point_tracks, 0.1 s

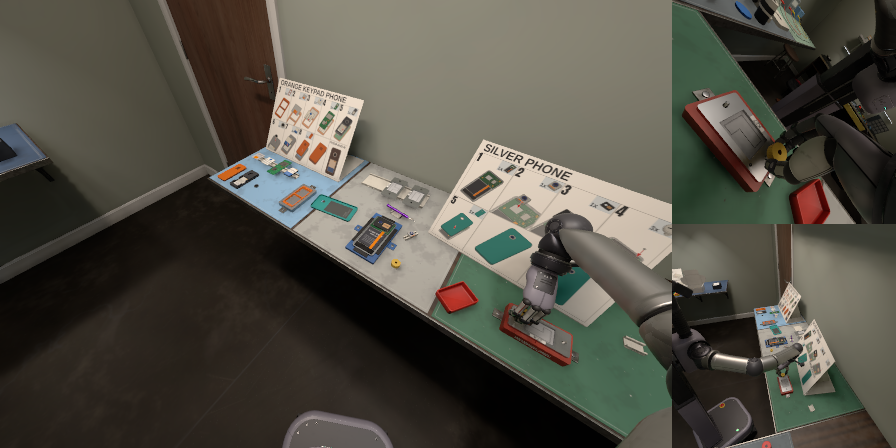R 423 200 543, -1 70 71, -51 61 -61, 18, tips 13 24 104, 17 55 105, 4 54 105, -10 49 102. Base. Camera 588, 0 -68 -73
0: (558.1, 284.0, 0.458)
1: (523.0, 305.0, 0.554)
2: (522.3, 318.9, 0.532)
3: (0.013, 0.024, 0.104)
4: (0.017, 0.055, 0.105)
5: (0.004, 0.054, 0.105)
6: (-0.010, 0.049, 0.102)
base: (0.000, 0.000, 0.000)

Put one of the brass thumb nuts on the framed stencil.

0: (557.1, 284.5, 0.459)
1: (522.2, 307.8, 0.552)
2: (521.8, 316.3, 0.538)
3: (0.013, 0.036, 0.101)
4: (0.017, 0.048, 0.103)
5: (0.004, 0.049, 0.104)
base: (0.000, 0.000, -0.001)
